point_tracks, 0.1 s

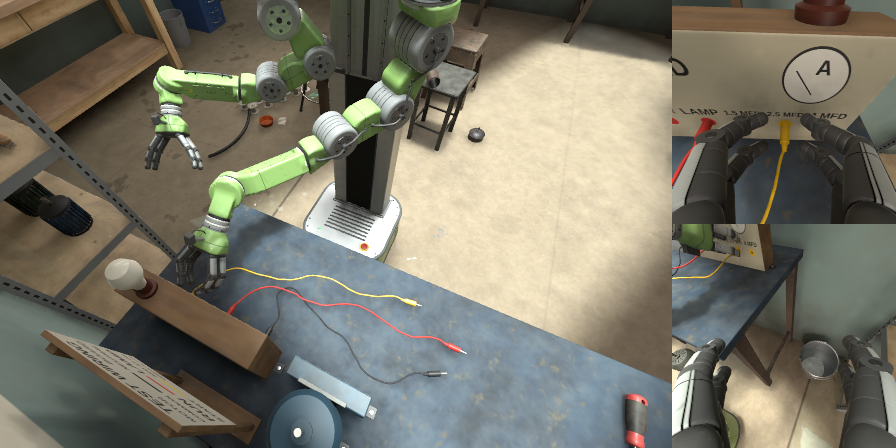R -511 -185 969, 0 100 9, -100 0 4, 126, tips 18 -74 147, 18 74 147, -18 74 147, -18 -74 147. L -353 152 769, -35 94 4, -90 -35 26, 35, tips 18 26 147, 18 -26 147, -18 -26 146, -18 26 147. Base. Camera 1594, -3 -55 -84
0: (171.4, 125.6, 0.958)
1: (196.0, 164.3, 0.966)
2: (150.9, 164.7, 0.972)
3: (0.018, -0.074, 0.147)
4: (0.018, 0.074, 0.147)
5: (-0.018, 0.074, 0.147)
6: (-0.018, -0.074, 0.147)
10: (210.3, 238.8, 0.764)
11: (185.8, 279.2, 0.776)
12: (202.9, 287.9, 0.761)
13: (0.018, 0.026, 0.147)
14: (0.018, -0.026, 0.147)
15: (-0.018, -0.026, 0.146)
16: (-0.018, 0.026, 0.147)
base: (0.000, 0.000, 0.000)

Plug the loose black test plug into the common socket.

0: (171.4, 125.6, 0.958)
1: (196.0, 164.2, 0.966)
2: (150.9, 164.6, 0.972)
10: (212.5, 226.9, 0.755)
11: (187.8, 267.7, 0.768)
12: (205.3, 276.5, 0.754)
